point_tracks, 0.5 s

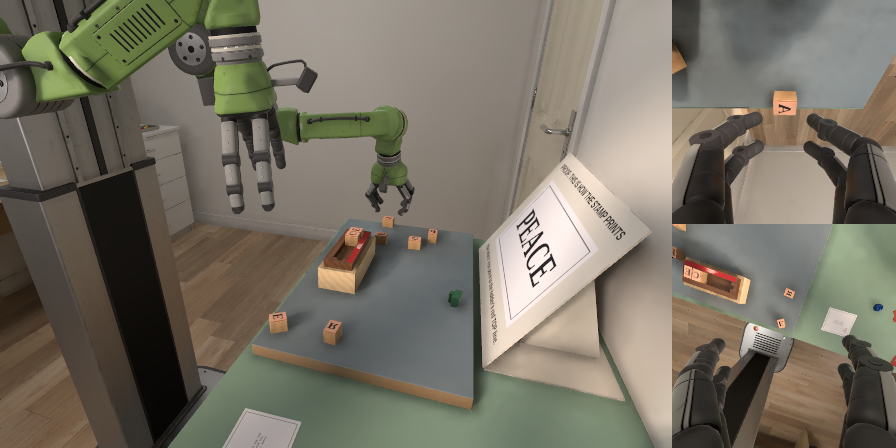R -102 -62 509, 8 88 47, 3 47 -88, 126, tips 18 -74 147, 18 74 147, -18 74 147, -18 -74 147. L 153 -52 1035, 12 72 68, -94 -13 31, 49, tips 18 33 146, 18 -32 147, -18 -32 146, -18 32 147. Base. Camera 1212, -1 -91 -40
0: (243.3, 86.2, 0.453)
1: (267.7, 160.8, 0.574)
2: (251.4, 200.0, 0.445)
3: (0.018, -0.074, 0.147)
4: (0.018, 0.074, 0.147)
5: (-0.018, 0.074, 0.147)
6: (-0.018, -0.074, 0.147)
10: (388.4, 169.1, 0.954)
11: (377.6, 202.8, 1.046)
12: (401.8, 205.7, 1.025)
13: (0.018, 0.033, 0.146)
14: (0.018, -0.032, 0.147)
15: (-0.018, -0.032, 0.146)
16: (-0.018, 0.032, 0.147)
base: (0.000, 0.000, 0.000)

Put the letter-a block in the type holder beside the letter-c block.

0: (243.2, 86.2, 0.453)
1: (267.7, 160.9, 0.574)
2: (251.4, 200.1, 0.445)
10: (388.0, 177.0, 0.963)
11: (379.3, 209.9, 1.054)
12: (399.2, 212.3, 1.037)
13: (0.018, 0.027, 0.146)
14: (0.018, -0.026, 0.147)
15: (-0.018, -0.027, 0.146)
16: (-0.018, 0.027, 0.147)
